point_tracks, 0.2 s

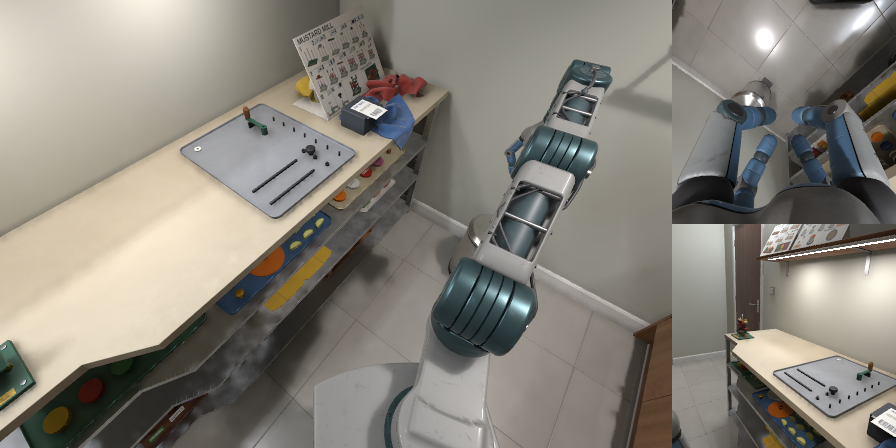R 512 -136 871, 0 62 78, -73 -54 42, 35, tips 0 -27 157, 27 0 158, 0 27 158, -27 0 157. Base. Head -3 52. Camera 733, 0 -62 -78
0: (546.4, 136.3, 0.777)
1: (533.4, 177.9, 0.860)
2: (513.8, 168.4, 0.883)
3: (0.000, -0.027, 0.157)
4: (0.027, 0.000, 0.158)
5: (0.000, 0.027, 0.158)
6: (-0.027, 0.000, 0.157)
base: (0.000, 0.000, 0.000)
head: (-0.050, 0.899)

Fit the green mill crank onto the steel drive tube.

0: (545.6, 136.1, 0.779)
1: (532.8, 177.7, 0.861)
2: (513.2, 168.3, 0.885)
3: (0.000, -0.027, 0.158)
6: (-0.027, 0.000, 0.158)
base: (0.017, 0.000, 0.045)
head: (-0.049, 0.900)
